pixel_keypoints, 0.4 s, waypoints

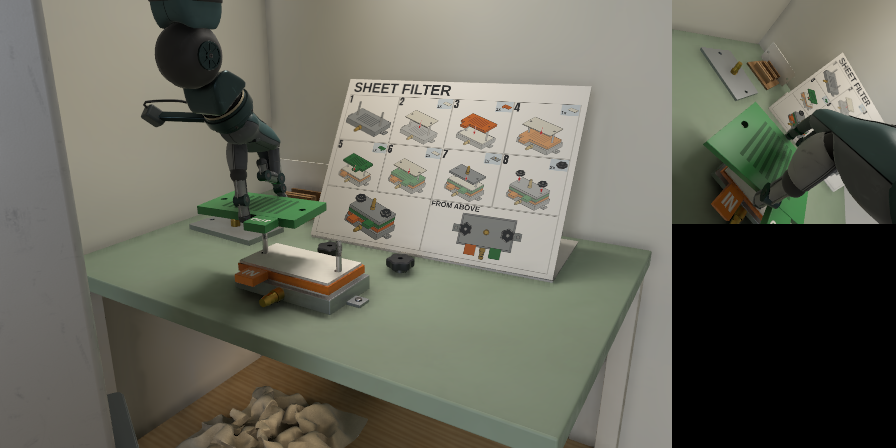R -100 -31 846, 15 96 25, 45 -29 84, 59, tips 16 -4 125, 16 95 127, 7 45 63. Base. Camera 361, -2 -95 -32

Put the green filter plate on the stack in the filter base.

R451351482451489489477471471t502533500i501468501m500500500 B501500500
